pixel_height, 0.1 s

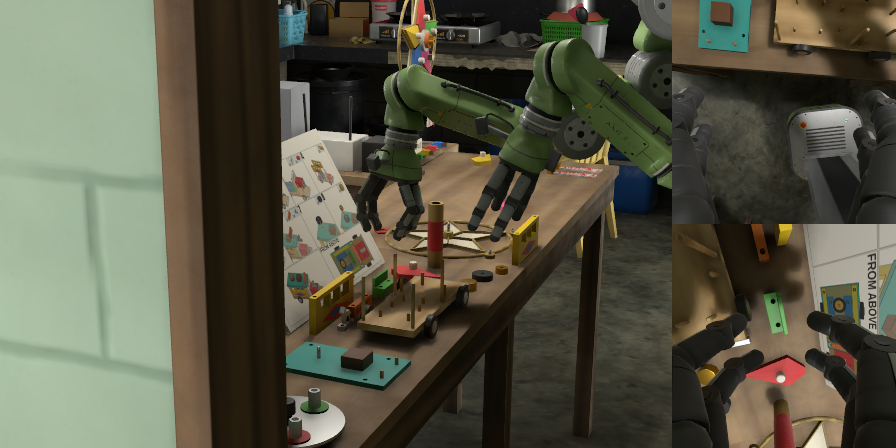R 86 552 1931, -17 98 -8, -81 -9 57, 49, tips 18 -38 147, 18 27 147, -18 27 147, -18 -27 147. L 245 453 1633, -35 93 9, 36 5 93, 126, tips 18 74 147, 18 -74 147, -18 -74 147, -18 74 147. Base. Camera 677, 0 27 96, 100 1 0

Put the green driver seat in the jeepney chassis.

R379244092507489490485t500512500i500495500m500495500r500505500 L496217223
